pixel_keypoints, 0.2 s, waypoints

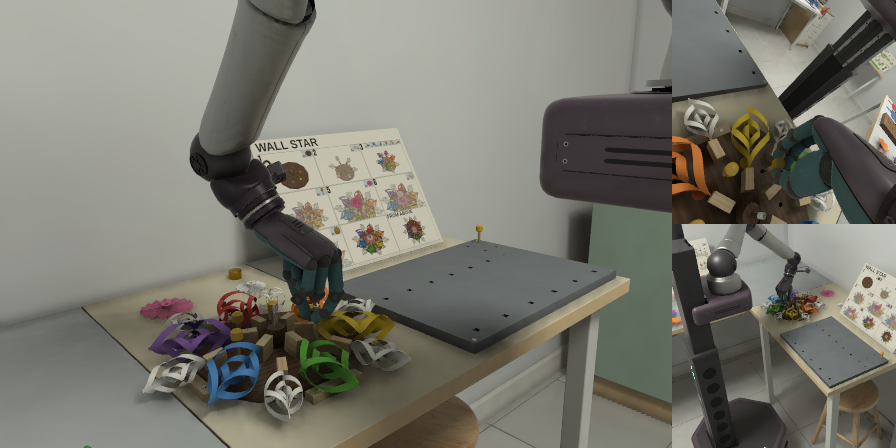R -29 114 713, 3 97 24, 94 5 -34, 5, tips 15 36 124, 24 59 126, 6 53 124, -10 43 56, -22 42 51. Base. Camera 339, -3 -97 -24

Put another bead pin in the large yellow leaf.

R474499502471629501484631504t503513496i498489496m500499500r500499500l500500500 B500500500
